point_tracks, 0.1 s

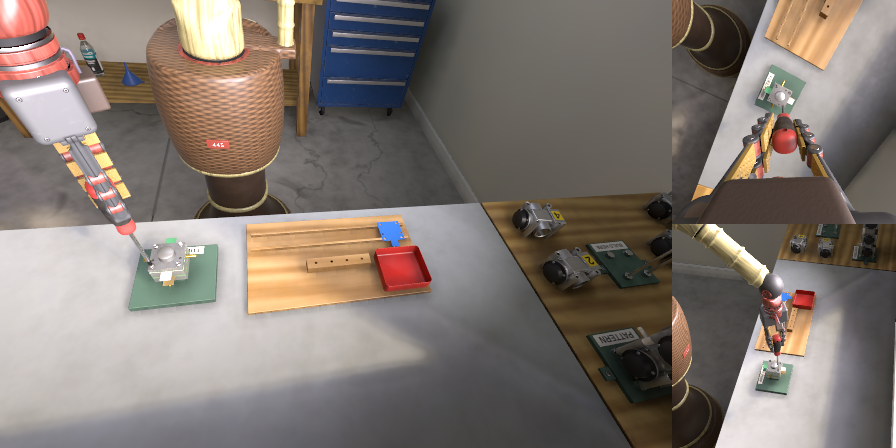R -304 -34 423, -11 64 76, 64 63 -44, 31. Camera 601, 13 -62 -77
0: (61.1, 119.5, 0.332)
1: (105.1, 187.4, 0.434)
2: (117.1, 209.7, 0.412)

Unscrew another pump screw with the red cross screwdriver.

0: (62.7, 116.7, 0.330)
1: (113.3, 186.3, 0.433)
2: (108.8, 208.0, 0.408)
